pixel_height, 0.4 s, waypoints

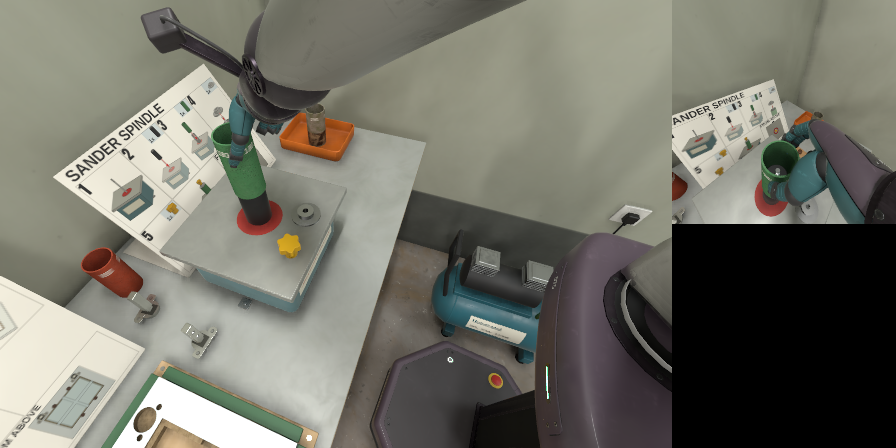R -152 289 373, -47 88 1, -4 -3 100, 48, tips 14 14 125, 24 77 125, 6 77 125, -10 43 56, -22 42 50. Base. Camera 617, -1 80 60, 100 1 0

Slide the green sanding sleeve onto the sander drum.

R248176257496500500485t501518498i499490498m500491497r501499501l500500500 B500500500
